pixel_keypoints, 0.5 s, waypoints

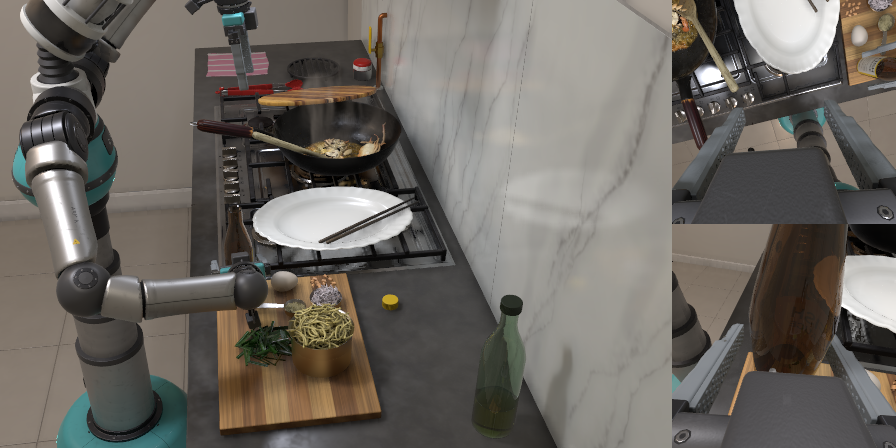R -200 78 1573, -21 -16 97, 97 -13 19, 80. L -185 -305 1593, 11 83 54, -3 55 -83, 80. Camera 1022, 0 -83 -55

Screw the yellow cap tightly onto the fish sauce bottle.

R409578477 L399192500
